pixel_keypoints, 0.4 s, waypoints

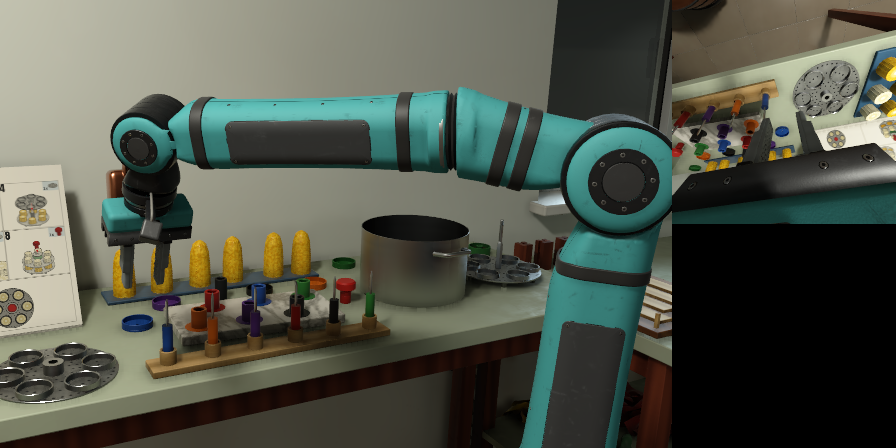R -272 73 1033, -20 83 52, -88 9 -47, 34. Camera 505, 3 -97 -24

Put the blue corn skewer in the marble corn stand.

R342490557349573565315579567
